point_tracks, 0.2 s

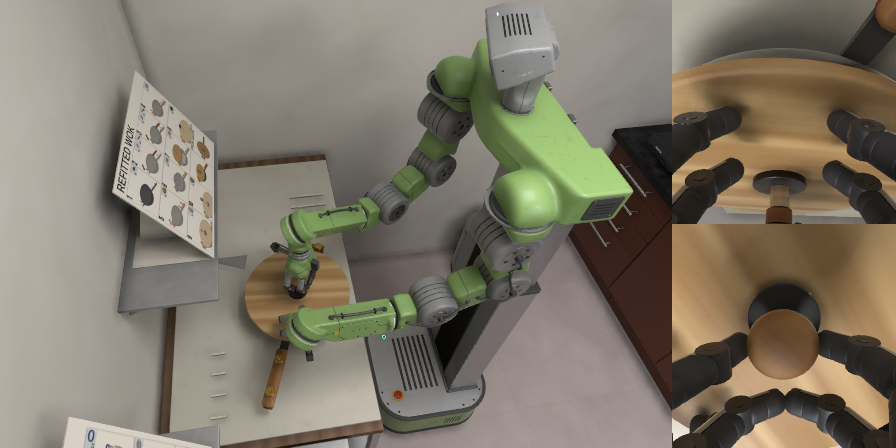R -96 168 1348, -2 63 78, 43 -70 58, 35, tips 18 -26 146, 18 25 146, -18 7 140, -18 -7 140. L -94 271 1310, -11 14 98, -98 14 -13, 50, tips 18 33 146, 18 -33 146, -18 -33 147, -18 33 147. Base. Camera 1327, 2 -63 -78
0: (299.7, 257.7, 1.255)
1: (296.7, 289.2, 1.332)
2: (305.7, 274.4, 1.364)
3: (0.018, -0.026, 0.146)
4: (0.018, 0.025, 0.146)
5: (-0.018, 0.007, 0.140)
6: (-0.018, -0.007, 0.140)
10: (303.1, 323.7, 1.192)
11: (288.5, 322.7, 1.306)
12: (313.5, 318.6, 1.315)
13: (0.018, 0.033, 0.146)
14: (0.018, -0.033, 0.146)
15: (-0.018, -0.033, 0.147)
16: (-0.018, 0.033, 0.147)
base: (0.000, 0.000, 0.000)

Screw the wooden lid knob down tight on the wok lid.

0: (298.4, 259.1, 1.253)
1: (295.6, 287.7, 1.336)
2: (304.7, 278.5, 1.356)
3: (0.018, 0.001, 0.136)
4: (0.018, -0.013, 0.128)
5: (-0.018, -0.009, 0.131)
6: (-0.018, 0.009, 0.131)
10: (304.0, 324.7, 1.198)
11: (288.7, 323.5, 1.311)
12: (314.6, 319.4, 1.321)
13: (0.019, 0.033, 0.146)
14: (0.018, -0.036, 0.149)
